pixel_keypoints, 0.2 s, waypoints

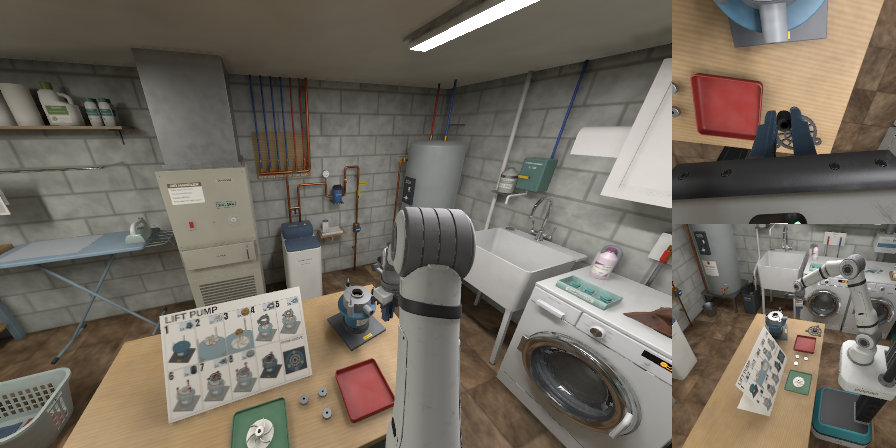R 175 311 762, -1 92 39, 85 -20 49, 15. Base. Camera 780, 0 -92 -39

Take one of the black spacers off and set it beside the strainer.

R557618521551660525556657515 B500500500
